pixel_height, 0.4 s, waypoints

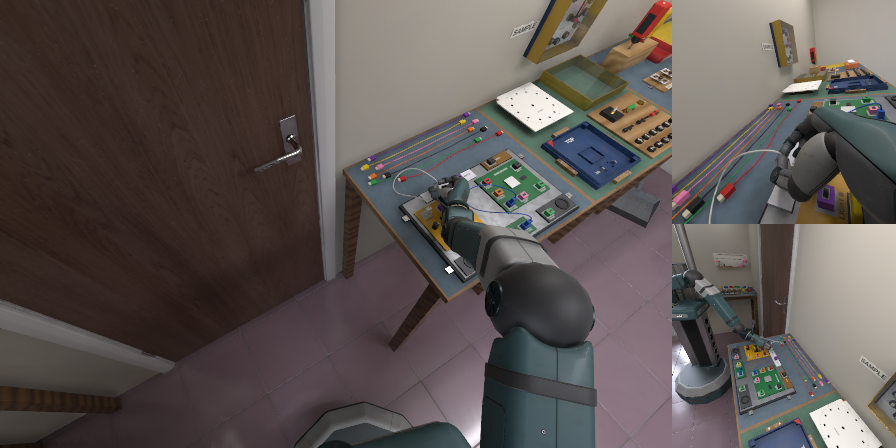R 279 703 564, -40 57 72, 84 -9 54, 0, tips 18 38 107, 19 52 109, 6 43 74. Base. Head 77 58. Camera 742, 0 85 52, 100 0 0

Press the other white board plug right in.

R434184036500500500500t501508496i502492496m500500499 B500500500 E499500
